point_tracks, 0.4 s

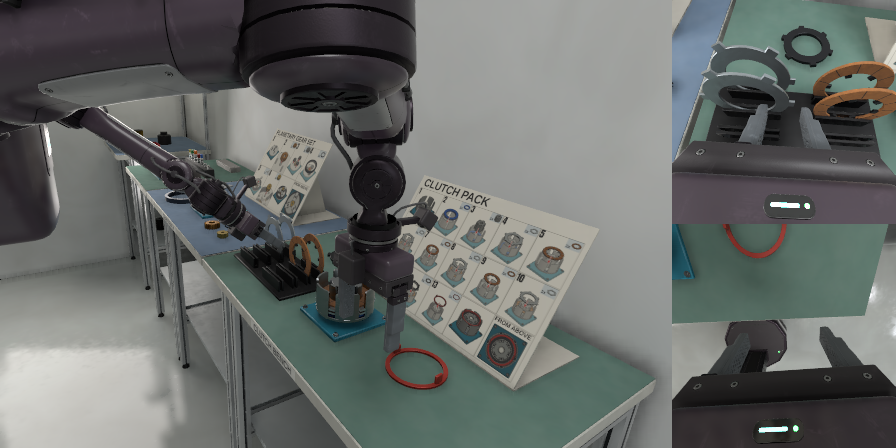R 44 140 609, -3 94 33, 58 29 -76, 88. L -163 40 1121, 62 49 61, 54 30 -79, 41. Base. Camera 495, 3 -94 -33
0: (372.0, 243.3, 0.569)
1: (343.8, 306.3, 0.650)
2: (393.2, 342.4, 0.568)
10: (236.3, 215.3, 1.048)
11: (276.8, 242.6, 1.098)
12: (266.7, 235.0, 1.145)
base: (0.000, 0.000, 0.000)

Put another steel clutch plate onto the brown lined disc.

0: (372.1, 243.3, 0.570)
1: (343.8, 306.3, 0.651)
2: (393.2, 342.3, 0.568)
10: (242.4, 219.3, 1.059)
11: (282.5, 246.1, 1.109)
12: (272.2, 238.5, 1.156)
